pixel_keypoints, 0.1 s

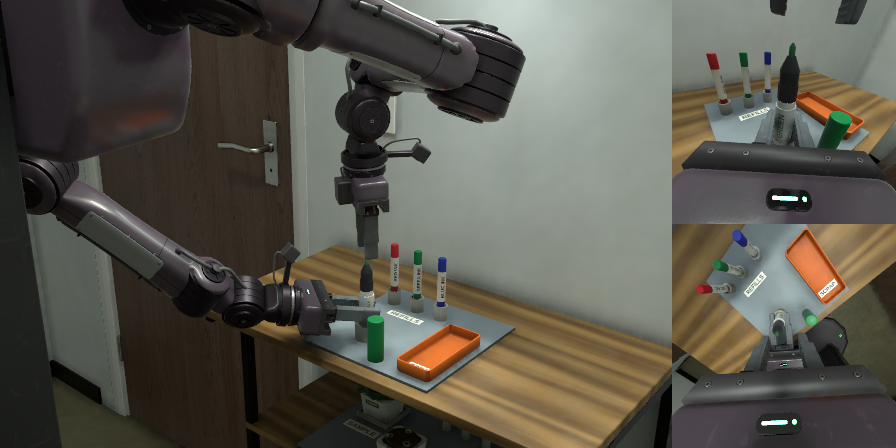R 49 33 1250, 5 92 38, 19 36 -91, 40. L 55 140 1304, 97 8 24, 20 34 -92, 23. Base. Camera 639, -1 -94 -34

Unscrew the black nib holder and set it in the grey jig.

R529428514527526512531547511 L461620500534631508532622492 B500500500
